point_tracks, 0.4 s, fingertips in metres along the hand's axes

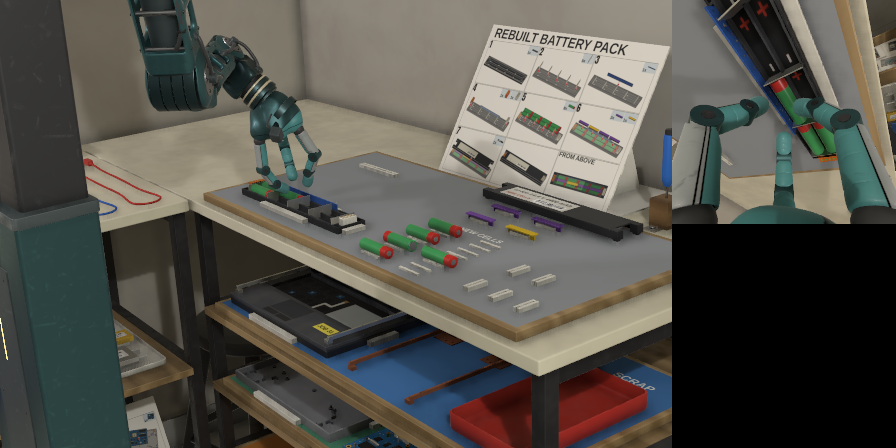R -76 -78 1920, 25 87 42, -88 2 47, 36, tips 0 -27 153, 17 10 155, -27 16 153. Base. Camera 594, -6 -95 -32
0: (273.0, 115.7, 1.870)
1: (305.4, 177.8, 1.907)
2: (277.9, 179.1, 1.933)
3 thumb: (0.000, -0.027, 0.153)
4 index: (0.017, 0.010, 0.155)
5 middle: (-0.027, 0.016, 0.153)
base: (0.000, 0.000, 0.000)

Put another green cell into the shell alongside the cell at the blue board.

0: (296.0, 103.6, 1.800)
1: (325.6, 170.6, 1.835)
2: (295.7, 171.2, 1.860)
3 thumb: (0.000, -0.026, 0.153)
4 index: (0.023, 0.013, 0.153)
5 middle: (-0.024, 0.014, 0.153)
